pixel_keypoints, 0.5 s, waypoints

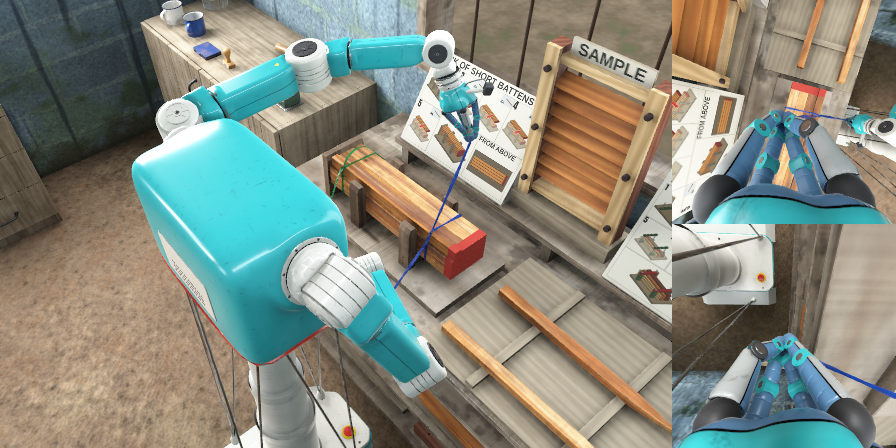R 93 250 1569, 10 67 73, 99 1 -14, 0, tips 0 -4 124, 7 0 128, 0 3 127, -7 0 128. L 311 -209 1407, 41 80 43, 6 45 -89, 0, tips 0 5 125, 7 0 127, 0 -5 127, -6 0 128. Base. Camera 2093, -6 -70 -71

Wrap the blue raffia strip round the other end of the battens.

R532601500531642500538642500t500517489i469500481m500472483r531500482 L616291498634363498632359498t500481488i472500482m500529483r531500482
